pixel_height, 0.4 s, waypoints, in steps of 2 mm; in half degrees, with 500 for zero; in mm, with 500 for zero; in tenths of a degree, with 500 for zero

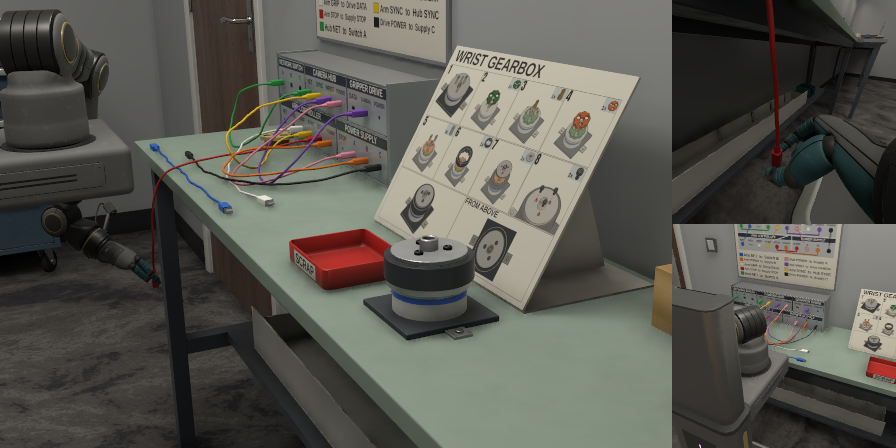R -398 638 1734, 56 74 38, 58 -2 -82, 15, tips 13 20 104, 13 59 105, 5 36 62. Base. Camera 1224, -1 30 96, 100 4 0

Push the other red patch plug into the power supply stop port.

R152276294500501500492t500505500i500494500m500501499 B500500500
